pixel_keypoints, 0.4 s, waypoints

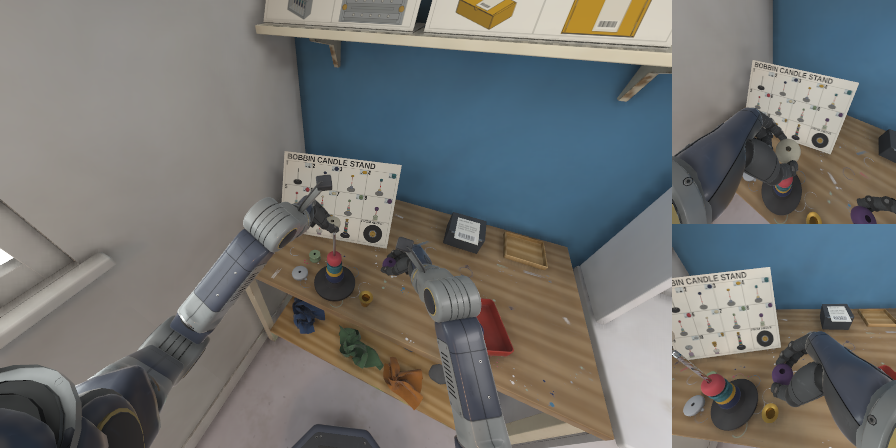R 137 101 628, -51 27 81, 60 -56 57, 26, tips 15 26 125, 24 66 125, 6 69 125, -10 43 56, -22 41 51. L -14 -5 614, 59 37 72, 39 64 -66, 21, tips 16 -22 124, 15 -71 125, 7 -45 63, -10 -43 56, -22 -42 51. Base. Camera 706, 0 -71 -70

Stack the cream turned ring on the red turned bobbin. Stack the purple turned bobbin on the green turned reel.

R591546499549564506555552493t501508498i499496499m500496499r500500500l501499501 L463469513498505519494495503t501495499i500504499m500501503r500501502l501501502 B500500500
